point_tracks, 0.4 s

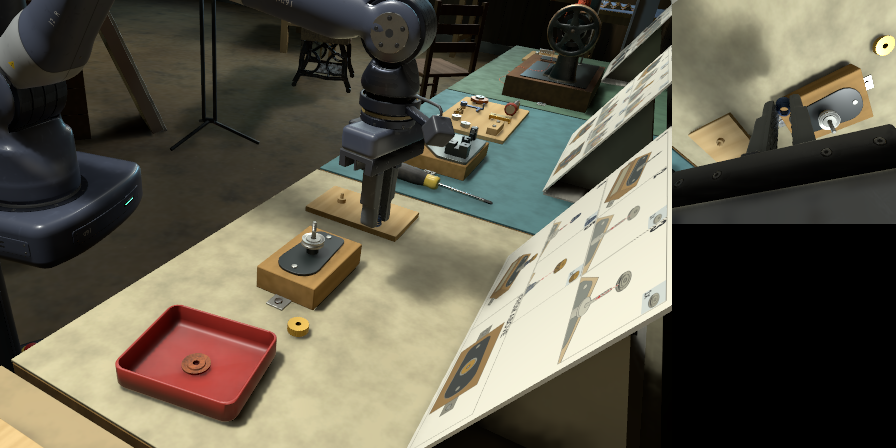R 50 -14 698, -8 87 48, -64 33 -70, 16. Camera 424, 9 -87 -49
0: (386.4, 120.5, 0.640)
1: (382.9, 207.9, 0.710)
2: (366.2, 216.7, 0.685)

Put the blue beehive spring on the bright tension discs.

0: (341.1, 107.6, 0.633)
1: (337.7, 198.9, 0.697)
2: (326.7, 203.6, 0.683)
